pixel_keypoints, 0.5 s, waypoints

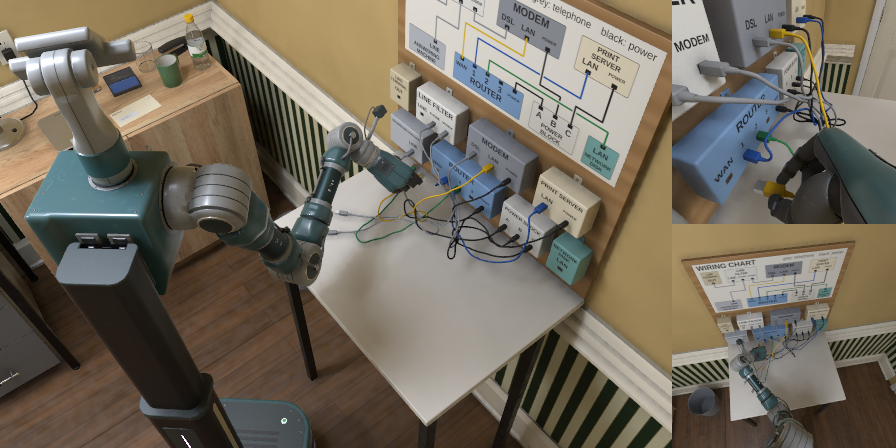R 199 -117 1548, 55 19 82, 61 57 -54, 3, tips 16 35 124, 16 60 125, 7 45 62, -10 43 56, -22 42 51. Base. Camera 1248, -8 -64 -76

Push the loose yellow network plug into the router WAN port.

R564407515584426511588430514t501507498i501492498m500500501r500500500l500500500 B500500500
